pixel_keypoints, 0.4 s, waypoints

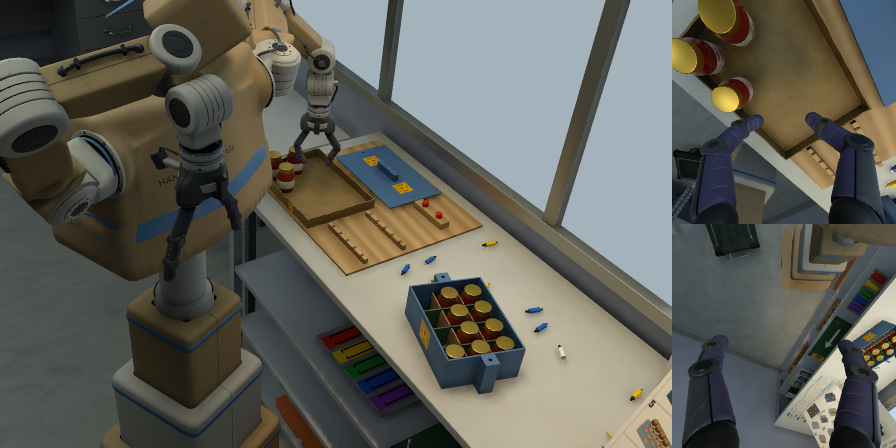R -195 32 1129, -7 80 60, 54 -47 70, 126, tips 0 -74 146, 0 74 147. L -55 -174 2068, -6 78 62, 100 10 -2, 49, tips 0 33 146, 0 -32 146. Base. Camera 1222, 7 -80 -59

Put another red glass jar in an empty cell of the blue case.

R366431500 L461311548473366550447369539t500500500i500500500 B500500500
